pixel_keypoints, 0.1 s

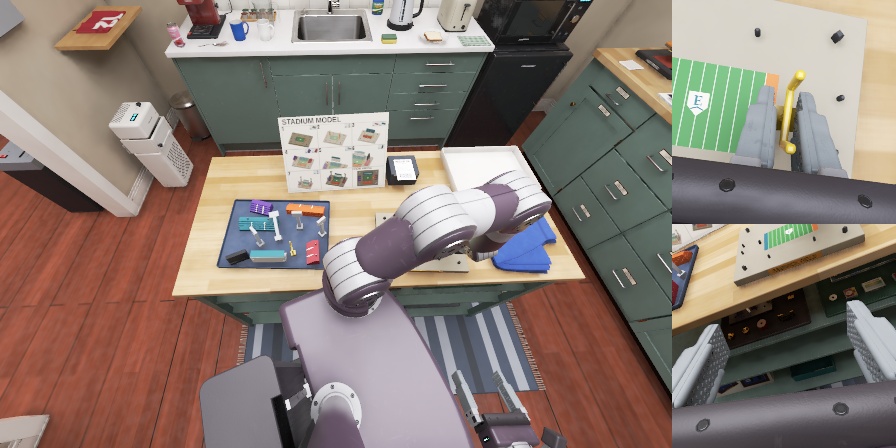R 326 353 569, -7 -58 81, 98 11 17, 94. L 393 36 891, 1 -12 99, 100 3 -1, 17. Base. Head 67 60. Camera 858, 0 -51 -86

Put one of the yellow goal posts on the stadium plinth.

R674830500 L624523501611514501606513500 B500500500 E499500
